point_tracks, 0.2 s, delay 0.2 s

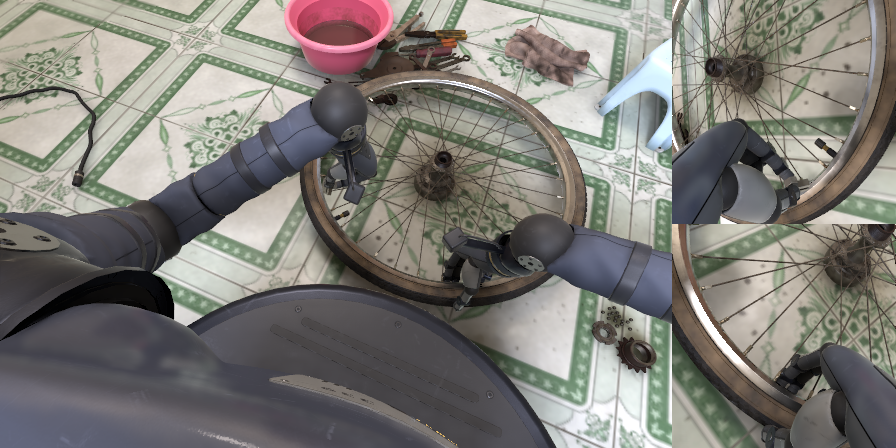R 212 122 660, -16 82 55, 0 -56 83, 35, tips 16 21 124, 24 71 126, 7 70 126, -10 43 56, -22 41 51. L -2 -76 686, -50 28 82, -85 2 -53, 0, tips 16 -37 124, 17 -56 125, 6 -45 63, -10 -42 56, -22 -42 51. Camera 701, 0 -47 -88
0: (479.8, 238.1, 0.593)
1: (458.6, 303.2, 0.637)
2: (450.3, 281.2, 0.682)
3: (0.016, 0.021, 0.124)
4: (0.024, 0.071, 0.126)
5: (0.007, 0.070, 0.126)
6: (-0.010, 0.043, 0.056)
7: (-0.022, 0.041, 0.051)
10: (371.7, 153.7, 0.588)
11: (329.2, 181.7, 0.681)
12: (338.4, 182.2, 0.691)
13: (0.016, -0.037, 0.124)
14: (0.017, -0.056, 0.125)
15: (0.006, -0.045, 0.063)
16: (-0.010, -0.042, 0.056)
17: (-0.022, -0.042, 0.051)

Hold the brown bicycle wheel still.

0: (481.8, 244.6, 0.587)
1: (457.8, 306.5, 0.637)
2: (451.9, 289.9, 0.670)
3: (0.014, 0.058, 0.111)
4: (0.022, 0.049, 0.119)
5: (0.006, 0.052, 0.118)
7: (-0.021, 0.041, 0.051)
10: (374.7, 154.6, 0.585)
11: (332.6, 181.6, 0.680)
12: (341.9, 182.4, 0.690)
13: (0.017, -0.047, 0.121)
14: (0.018, -0.046, 0.122)
16: (-0.010, -0.042, 0.057)
17: (-0.021, -0.042, 0.051)
